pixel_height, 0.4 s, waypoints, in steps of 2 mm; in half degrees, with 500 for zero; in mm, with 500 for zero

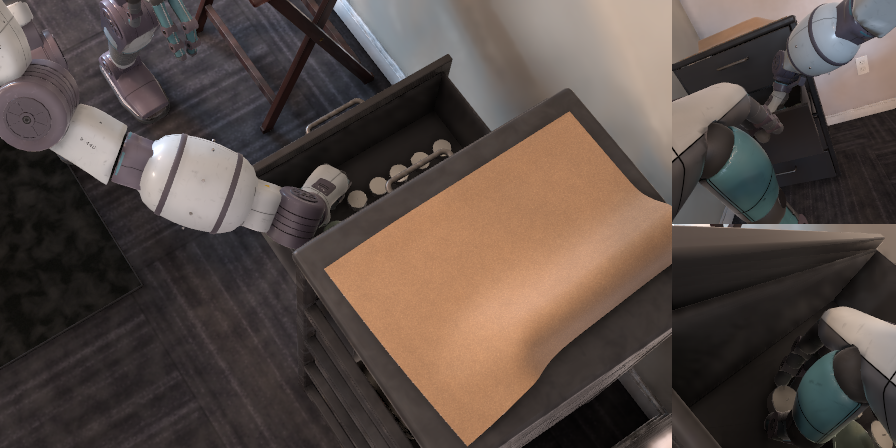R 19 1748 749, -4 100 3, 58 0 82, 32, tips 22 29 153, 30 81 155, 6 82 155. L -271 1546 996, 6 92 -39, -70 31 64, 119, tips 22 14 152, 30 -130 154, 6 -130 154. Camera 2190, 3 93 38, 100 -3 0

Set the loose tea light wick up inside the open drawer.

R317207221500500500515t500492500i500511500m500511500
